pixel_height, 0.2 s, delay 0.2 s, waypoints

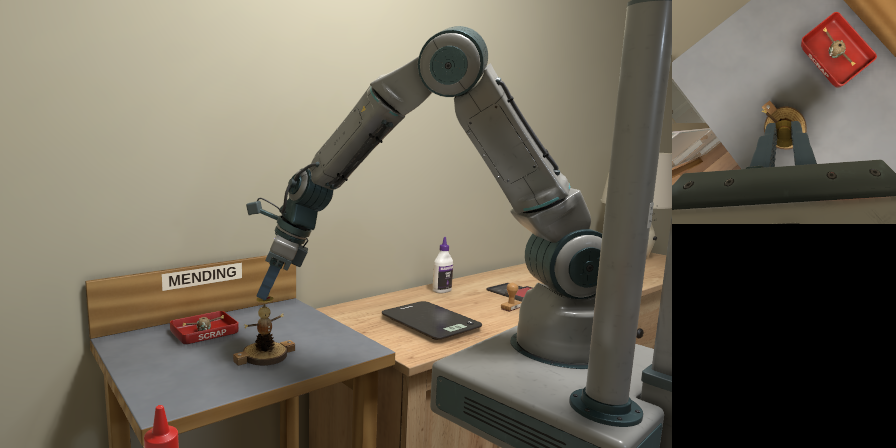R -139 322 1001, -41 91 1, 0 -1 100, 17. Base. Camera 462, 0 18 98, 100 -1 0

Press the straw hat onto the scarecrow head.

R263292135500501500496 B500500500
